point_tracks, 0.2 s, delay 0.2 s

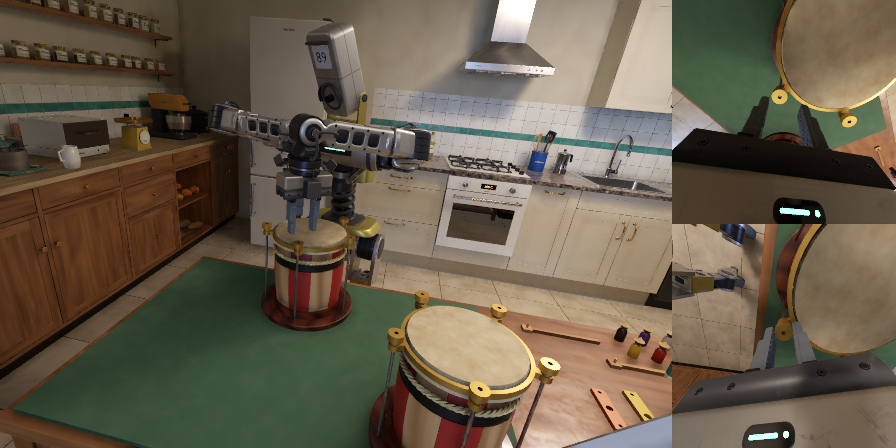R -106 -42 991, -8 93 36, 24 37 -90, 24. L -75 5 785, -8 93 36, 85 -12 52, 41. Base. Camera 572, 8 -93 -36
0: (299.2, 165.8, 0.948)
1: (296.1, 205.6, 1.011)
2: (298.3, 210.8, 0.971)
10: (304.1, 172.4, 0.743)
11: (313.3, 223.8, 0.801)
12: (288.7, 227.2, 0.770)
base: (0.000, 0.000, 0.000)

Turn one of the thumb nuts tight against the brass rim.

0: (299.2, 165.8, 0.948)
1: (299.9, 207.5, 0.998)
2: (294.5, 208.8, 0.984)
10: (308.2, 168.6, 0.743)
11: (315.2, 219.2, 0.807)
12: (294.4, 224.7, 0.765)
